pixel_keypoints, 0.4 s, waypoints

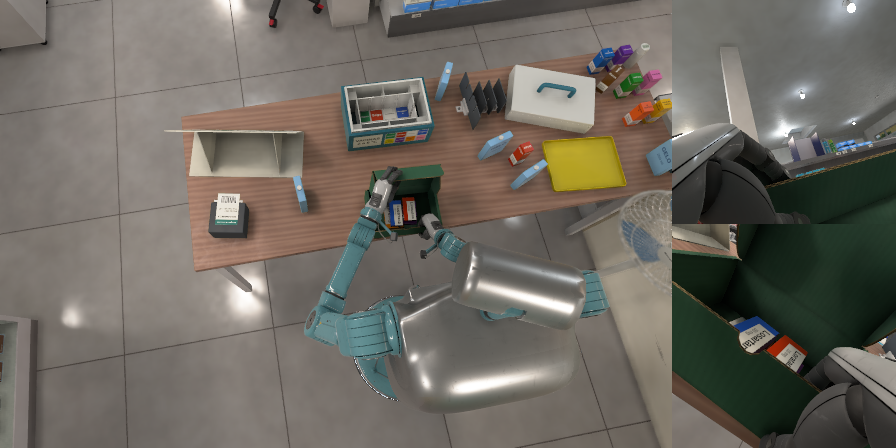R 300 21 1546, -19 23 95, -14 -97 21, 2, tips 15 33 124, 20 47 124, 5 53 123. L 191 -143 1347, 57 -54 62, 6 78 63, 18, tips 15 -30 124, 20 -63 126, 4 -62 125. Base. Camera 2278, 0 -30 -96

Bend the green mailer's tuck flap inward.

R596498506583512506582507505t501510497i500496498m500500501 L541459500560447512561411488t500529500i501473500m500472500 B500500500
